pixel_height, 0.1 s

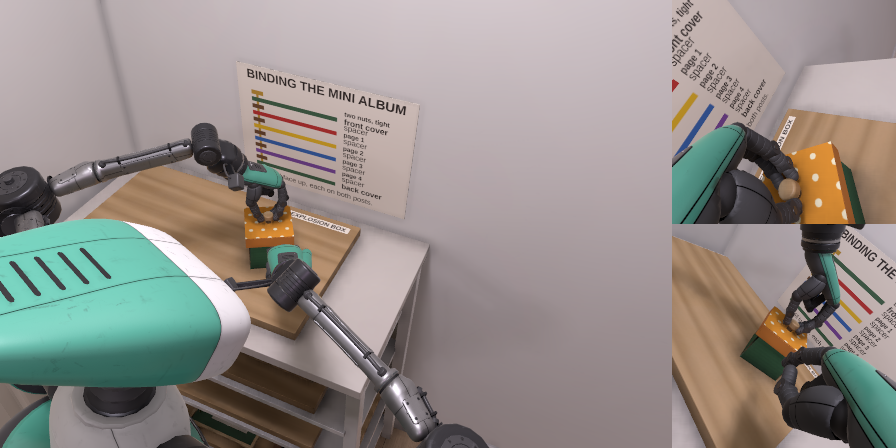R -83 803 730, -4 97 25, -13 -25 96, 0, tips 32 78 94, 29 110 122, 6 40 64, -10 38 59, -22 38 54. L -122 791 918, 1 100 -2, -89 0 -46, 14, tips 15 -31 124, 24 -60 126, 6 -59 125, -10 -43 56, -22 -42 51. Base. Camera 925, 2 66 75, 100 -2 0

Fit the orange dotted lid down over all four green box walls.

R280284122t500500500i500500500m500500500r500500500l500500500 L268214133499500499486t502483495i498510497m499506497r500500500l500500500 B500500500
